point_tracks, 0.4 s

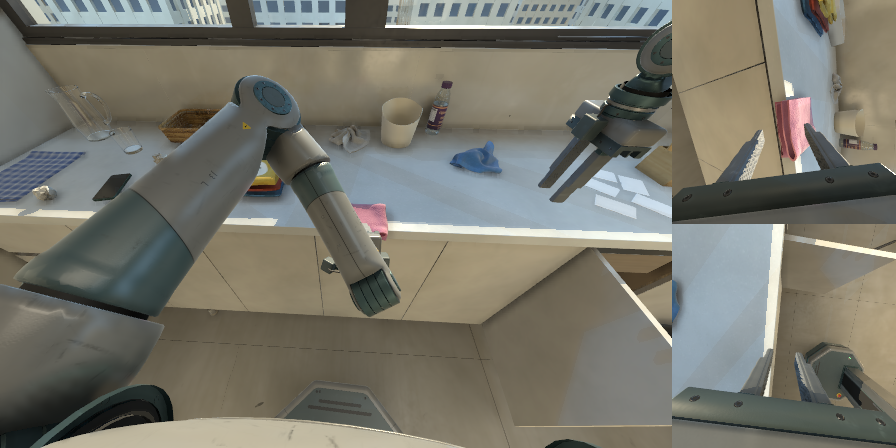R 489 -77 504, 0 67 74, -10 74 -67, 40. L 75 47 631, 3 -25 97, 2 -97 -25, 74. Base. Head 6 48. Camera 525, 0 -67 -74
0: (598.4, 137.7, 0.416)
1: (545.0, 180.6, 0.525)
2: (559.7, 197.4, 0.484)
10: (365.7, 256.6, 0.515)
11: (362.4, 223.6, 0.619)
12: (360.7, 255.2, 0.643)
base: (0.000, 0.000, 0.000)
head: (0.100, 0.829)

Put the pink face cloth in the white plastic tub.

0: (598.4, 137.6, 0.416)
1: (545.0, 180.5, 0.524)
2: (559.7, 197.3, 0.484)
10: (365.1, 256.2, 0.525)
11: (361.9, 224.0, 0.630)
12: (360.3, 255.2, 0.653)
